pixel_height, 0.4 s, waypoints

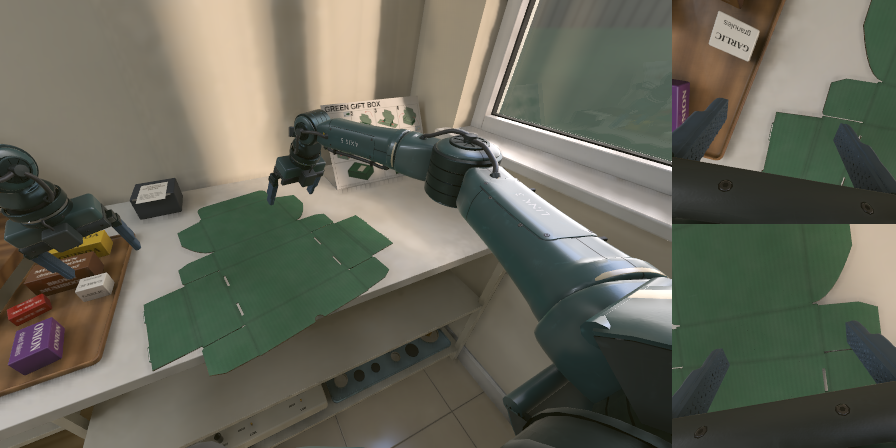R -117 349 596, -34 90 26, 77 10 63, 110. L -444 347 358, 0 98 22, 81 -12 57, 100. Base. Head -25 37. Camera 481, 0 60 80, 100 0 0

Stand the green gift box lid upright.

R291193132500500500500 L101256135 B498444494
